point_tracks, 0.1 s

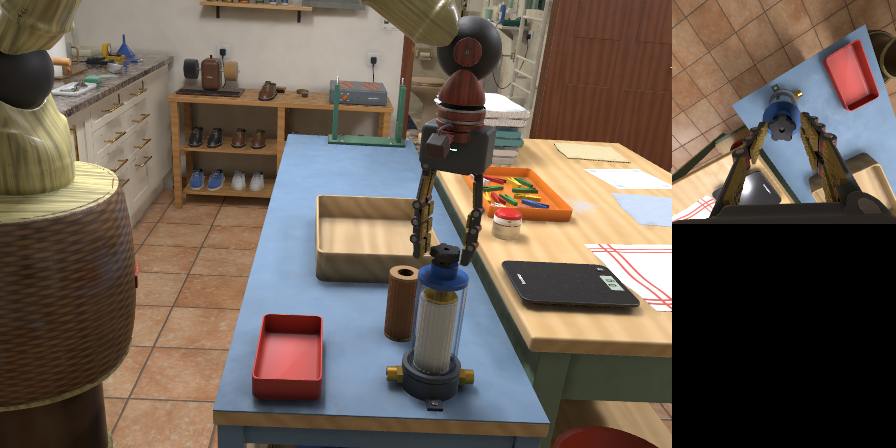R 158 32 895, -5 93 37, -89 -21 41, 54. Base. Camera 597, 5 -93 -37
0: (453.5, 165.6, 0.850)
1: (468.5, 250.7, 0.880)
2: (419.7, 239.4, 0.910)
base: (0.000, 0.000, 0.000)

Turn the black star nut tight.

0: (453.0, 165.5, 0.851)
1: (468.9, 248.4, 0.887)
2: (417.9, 241.4, 0.902)
